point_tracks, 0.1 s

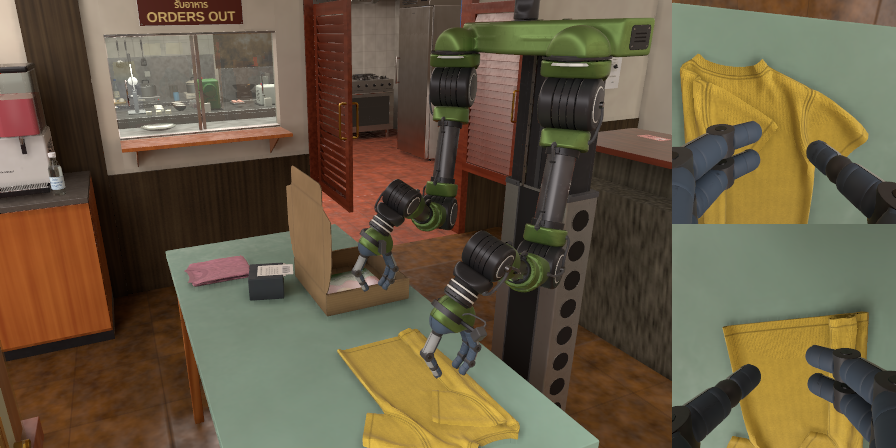R 100 155 1389, 1 94 34, 93 -13 36, 33, tips 0 -26 146, 12 24 147, -12 25 147. L 220 279 1048, 1 94 34, -92 14 -35, 33, tips 0 25 145, 12 -25 147, -12 -25 146. Base. Camera 805, -2 -94 -34
0: (374.6, 239.7, 1.348)
1: (364.3, 284.7, 1.379)
2: (382.9, 281.1, 1.398)
3: (0.000, -0.026, 0.146)
4: (0.012, 0.024, 0.147)
5: (-0.012, 0.025, 0.147)
10: (451.6, 311.8, 1.006)
11: (436.1, 369.4, 1.038)
12: (459.2, 363.0, 1.057)
13: (0.000, 0.025, 0.145)
14: (0.012, -0.025, 0.147)
15: (-0.012, -0.025, 0.146)
base: (0.000, 0.000, 0.000)

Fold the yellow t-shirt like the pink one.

0: (371.6, 238.6, 1.344)
1: (361.9, 283.7, 1.376)
2: (380.5, 280.0, 1.395)
4: (0.012, 0.025, 0.147)
10: (447.0, 310.2, 1.002)
11: (432.2, 368.2, 1.034)
12: (455.4, 361.6, 1.052)
13: (0.000, 0.026, 0.145)
15: (-0.012, -0.025, 0.147)
